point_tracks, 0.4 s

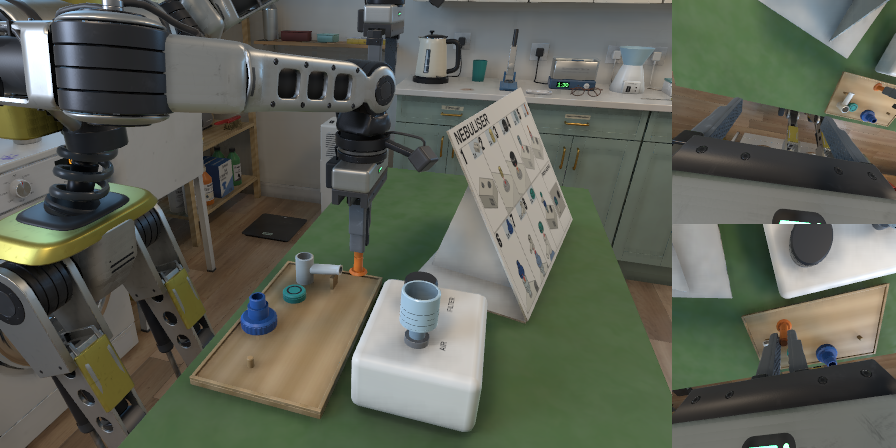R 33 22 669, -1 90 43, -31 41 -86, 12. L 83 -261 859, -1 90 43, -31 41 -86, 110. Camera 1251, 1 -90 -43
0: (361.2, 156.2, 0.618)
1: (361.6, 233.9, 0.683)
2: (355.6, 243.9, 0.656)
10: (384.7, 3.9, 0.807)
11: (372.5, 83.2, 0.803)
12: (389.2, 72.6, 0.914)

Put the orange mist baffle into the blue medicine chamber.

0: (390.6, 130.4, 0.528)
1: (387.2, 223.5, 0.591)
2: (382.2, 233.1, 0.567)
10: (384.9, 3.9, 0.807)
11: (372.6, 83.1, 0.803)
12: (389.3, 72.5, 0.914)
